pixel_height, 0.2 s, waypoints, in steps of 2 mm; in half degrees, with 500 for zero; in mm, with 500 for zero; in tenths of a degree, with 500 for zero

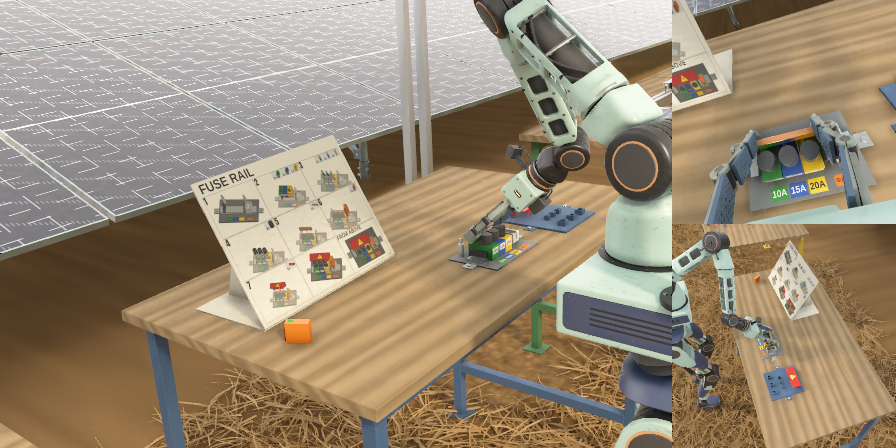R 273 583 1596, -54 70 47, 66 0 75, 81. Base. Camera 1491, -3 32 95, 100 8 0

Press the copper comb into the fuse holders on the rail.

R483226455500500500491
